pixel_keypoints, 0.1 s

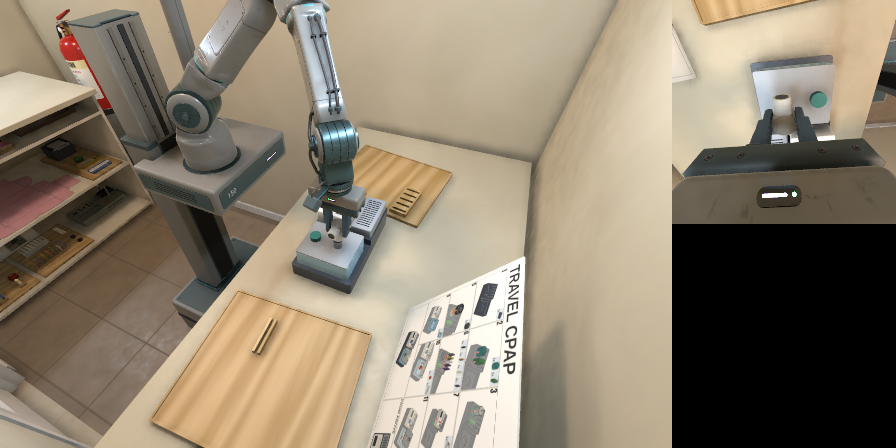R 4 10 745, 2 70 71, -90 -29 31, 30. Base. Camera 679, -2 -70 -71

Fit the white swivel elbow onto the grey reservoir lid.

R499445503510510504492502501 B500500500
